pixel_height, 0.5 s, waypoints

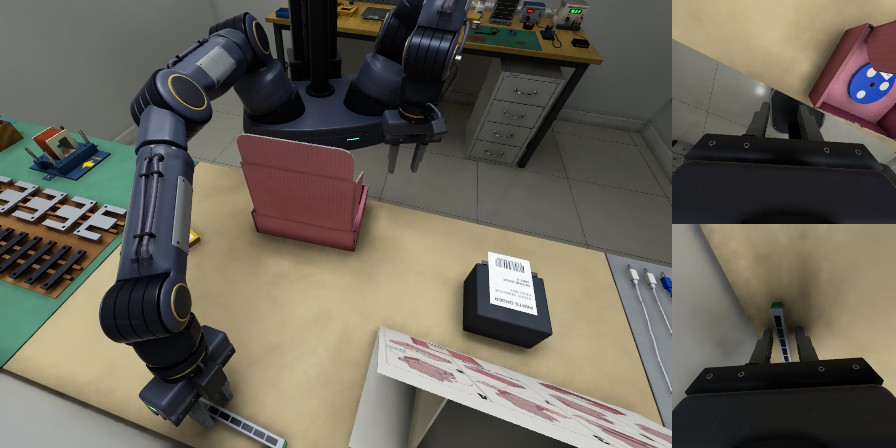R -175 535 82, 14 95 -29, 41 21 89, 32. L 154 412 514, 0 100 0, -100 0 -9, 40. Base. Camera 554, 2 76 64, 100 -2 0

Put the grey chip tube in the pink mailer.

R215406013500500500495 L402165142 B500500500
